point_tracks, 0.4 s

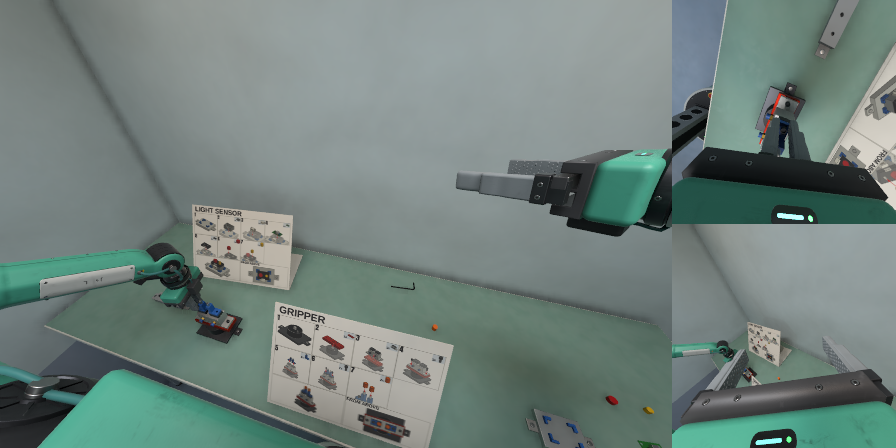R 201 -63 280, -51 -27 82, 86 -24 46, 110. L -441 253 708, 0 77 64, 7 -63 77, 14. Base. Head 15 40. Camera 1637, 0 -77 -64
0: (658.0, 184.6, 0.182)
1: (465.1, 180.4, 0.250)
2: (520.6, 166.1, 0.310)
10: (178.7, 279.7, 0.631)
11: (198.4, 298.2, 0.721)
12: (192.5, 307.9, 0.695)
base: (0.000, 0.000, 0.000)
head: (0.267, 0.690)

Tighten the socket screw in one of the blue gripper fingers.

0: (657.7, 184.6, 0.182)
1: (465.1, 180.4, 0.250)
2: (520.5, 166.1, 0.310)
10: (178.1, 280.4, 0.629)
11: (195.8, 299.2, 0.717)
12: (194.5, 308.4, 0.693)
